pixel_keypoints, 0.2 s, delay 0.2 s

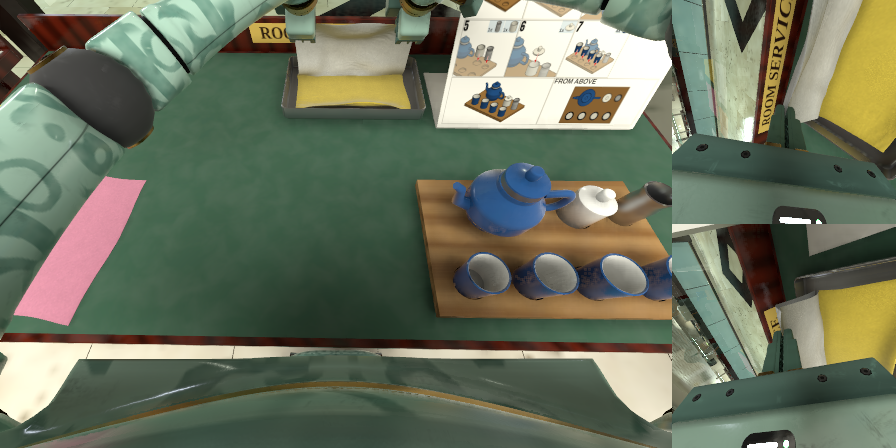R 132 -406 516, 1 -33 94, -1 94 33, 2. L -60 -410 517, -1 -34 94, -2 94 34, 2. Base. Head 0 63. Camera 1219, 0 -45 -89

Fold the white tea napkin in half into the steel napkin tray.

R578191528562226529561249528 L463189528470247527470223528 B500500500
